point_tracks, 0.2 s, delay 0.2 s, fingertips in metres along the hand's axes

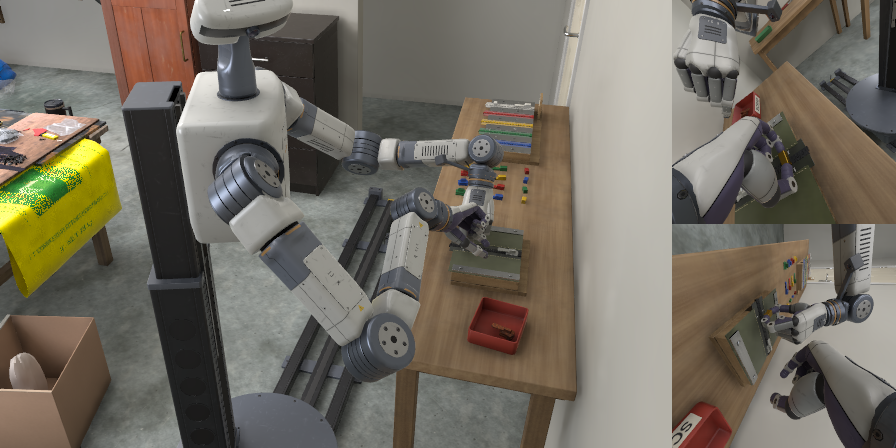R 319 51 1404, 75 65 16, 28 -52 81, 14, tips 15 26 125, 15 68 125, 6 43 74, -10 40 66, -22 39 59. L 312 45 1557, 1 84 54, 29 -52 81, 9, tips 18 -30 107, 18 -62 109, 7 -45 63, -10 -43 56, -22 -42 50. Base. Camera 925, -1 -84 -54
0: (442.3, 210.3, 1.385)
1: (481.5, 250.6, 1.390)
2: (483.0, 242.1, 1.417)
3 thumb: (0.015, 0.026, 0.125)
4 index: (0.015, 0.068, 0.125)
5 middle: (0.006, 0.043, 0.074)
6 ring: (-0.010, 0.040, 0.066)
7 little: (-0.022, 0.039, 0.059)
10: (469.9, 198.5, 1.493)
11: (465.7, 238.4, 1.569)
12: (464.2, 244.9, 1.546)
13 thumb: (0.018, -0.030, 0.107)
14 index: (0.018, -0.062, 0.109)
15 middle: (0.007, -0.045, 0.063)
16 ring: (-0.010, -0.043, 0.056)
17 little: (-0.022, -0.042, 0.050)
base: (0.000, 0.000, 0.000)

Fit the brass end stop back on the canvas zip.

0: (442.2, 210.2, 1.385)
1: (481.4, 250.4, 1.391)
2: (482.9, 242.0, 1.417)
3 thumb: (0.015, 0.026, 0.124)
4 index: (0.015, 0.067, 0.125)
6 ring: (-0.010, 0.041, 0.065)
7 little: (-0.021, 0.039, 0.060)
10: (469.4, 201.7, 1.496)
11: (465.2, 242.4, 1.568)
12: (464.2, 246.9, 1.552)
13 thumb: (0.019, -0.049, 0.097)
14 index: (0.023, -0.040, 0.092)
17 little: (-0.021, -0.042, 0.051)
